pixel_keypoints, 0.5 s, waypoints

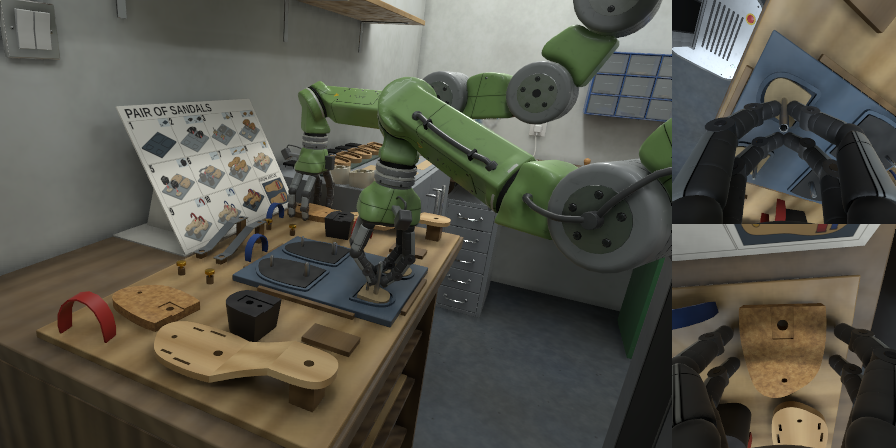R -61 -41 1123, -7 94 33, 45 -26 85, 99, tips 19 -58 147, 18 57 146, -18 57 147, -18 -57 147. L 64 77 723, -13 92 37, -99 -9 -13, 3, tips 19 9 146, 18 -10 146, -18 -6 146, -18 6 146. Base. Camera 365, 7 -94 -33

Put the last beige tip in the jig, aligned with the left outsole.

R477402500461484497487466503t500500500i500500500m500500500r500500500 L545466508532573504543573502t500494497i500508497m500508496r500492496 B500500500
